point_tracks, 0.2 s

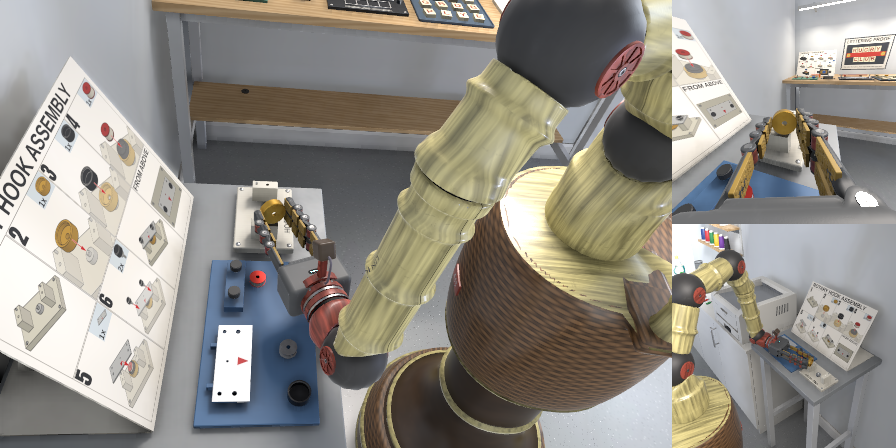R -95 -8 813, -42 -62 66, 90 -22 37, 39. Camera 658, 13 -69 -71
0: (304.7, 268.5, 0.733)
1: (258.2, 221.8, 0.802)
2: (293.0, 213.9, 0.824)

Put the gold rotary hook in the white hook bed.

0: (304.2, 268.9, 0.734)
1: (253.2, 223.1, 0.799)
2: (296.9, 213.2, 0.827)
